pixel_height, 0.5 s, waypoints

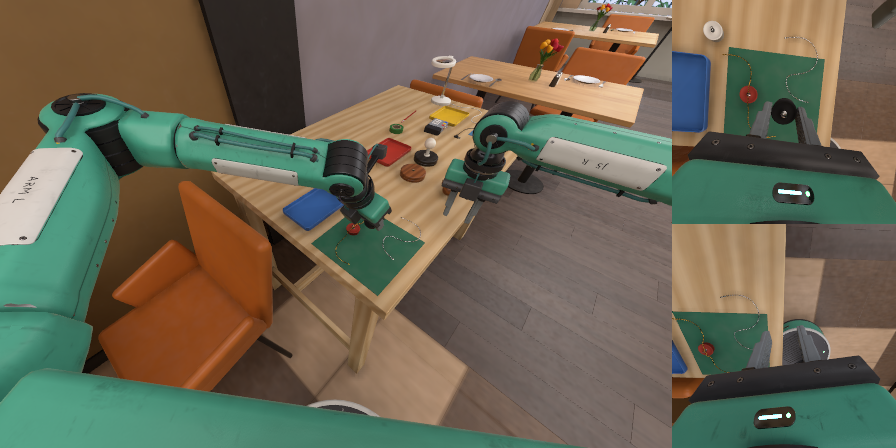R 286 411 417, 1 100 0, 85 0 -52, 38. L 83 422 407, 33 89 31, 68 0 -73, 36. Camera 546, 0 73 68, 100 0 0

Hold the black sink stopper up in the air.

R433216110500549500497 L363209159533504463497
